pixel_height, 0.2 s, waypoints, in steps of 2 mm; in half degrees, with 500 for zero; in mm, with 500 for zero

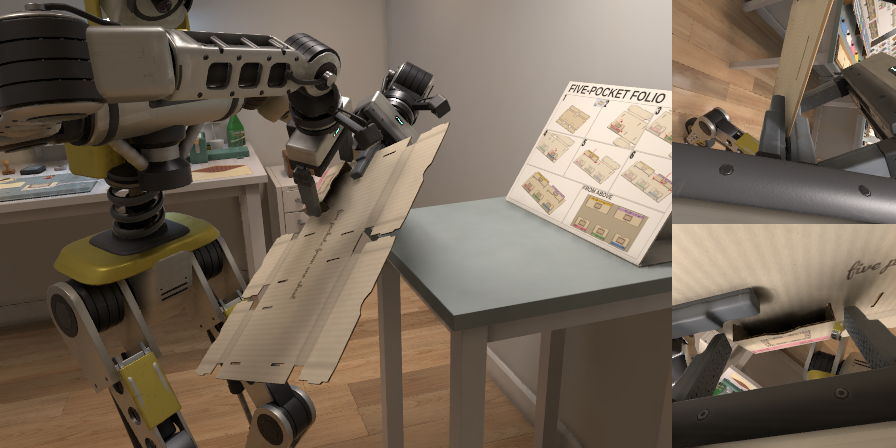R -20 203 793, 7 83 55, -45 52 -72, 104. L 27 193 786, -45 53 -72, -64 -76 -15, 1. Camera 1191, -2 33 95, 100 6 0

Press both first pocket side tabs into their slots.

R330179495499500499500 L361173498500500500499
